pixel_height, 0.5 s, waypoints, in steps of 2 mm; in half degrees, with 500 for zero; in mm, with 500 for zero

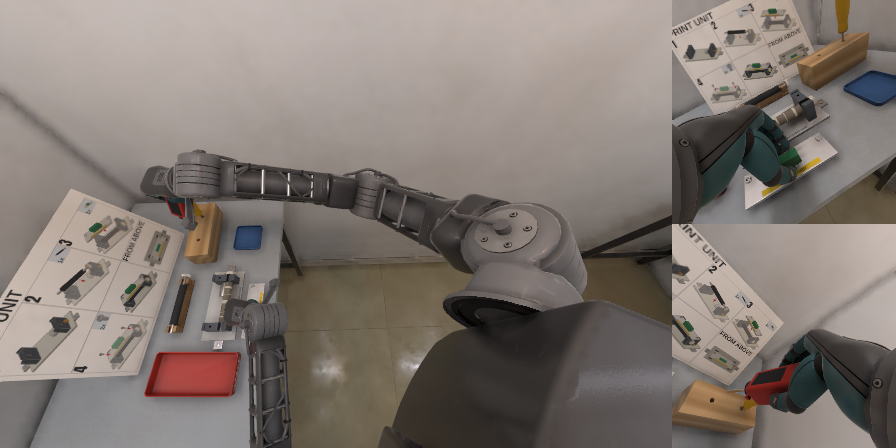R -388 490 339, -24 92 31, -94 -30 14, 36, tips 15 19 124, 21 72 126, 4 70 125, -13 69 121. L -248 740 132, 1 98 21, 100 0 -8, 30, tips 15 -24 125, 21 -70 125, 4 -69 125, -13 -69 122. Camera 1591, 0 88 48, 100 0 0

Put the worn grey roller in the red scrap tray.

R175197551500500500485t501528492i500486496m500492498r500497499 L239301447498498510501t500500500i500500500m500500500r500501500
